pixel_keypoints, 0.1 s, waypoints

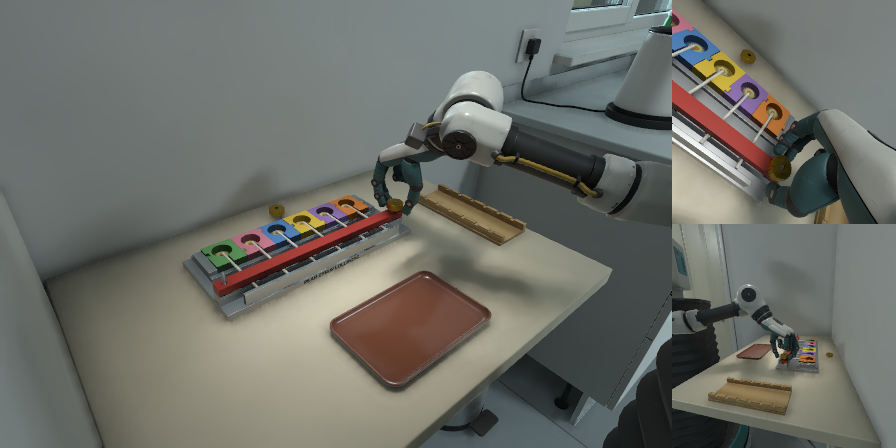R 105 -38 759, -1 85 53, -69 -39 60, 31, tips 15 24 124, 24 69 126, 7 70 126, -10 42 62, -22 41 56. Base. Camera 425, 2 -85 -53

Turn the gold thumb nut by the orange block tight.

R565370501571470513545463488t500499500i500499500m500500500r500500502l500500502 B500500500
